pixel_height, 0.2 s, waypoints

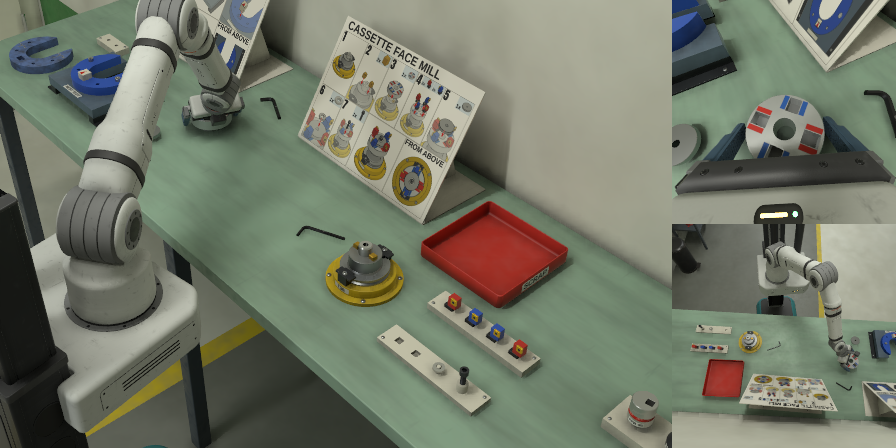R -289 1233 1902, -22 73 64, 94 -1 34, 110. Camera 1255, 0 64 77, 100 -1 0

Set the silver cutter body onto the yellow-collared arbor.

R209115020500500500500
